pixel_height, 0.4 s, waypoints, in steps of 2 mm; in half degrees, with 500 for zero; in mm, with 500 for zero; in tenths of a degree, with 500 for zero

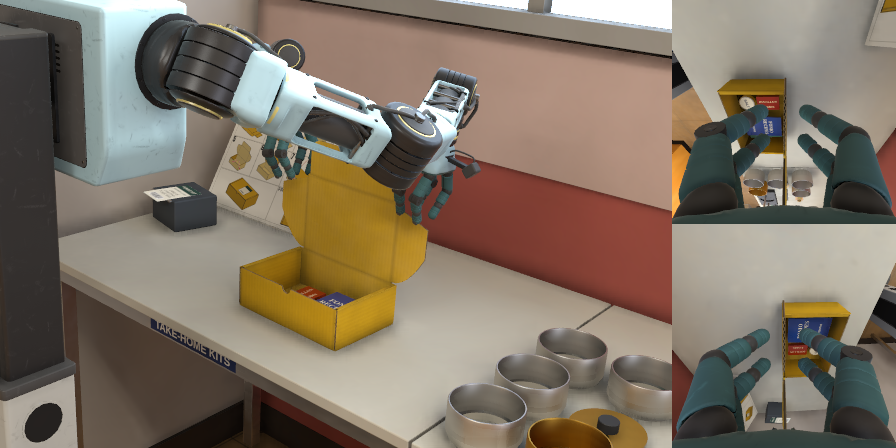R 172 506 1468, -17 98 10, -67 -4 -75, 29, tips 19 -22 131, 19 23 131, -19 24 131, -19 -23 131. L -56 508 1677, 11 98 -16, 70 4 72, 31, tips 19 23 131, 19 -24 131, -19 -24 131, -19 24 131. Base. Camera 1520, 2 35 94, 100 -6 0

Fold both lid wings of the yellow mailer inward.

R408229486501500499486t500507500i500492500m500495500r500508500 L296190486501500500488t500493500i500506500m500508500r500492500 B500500500
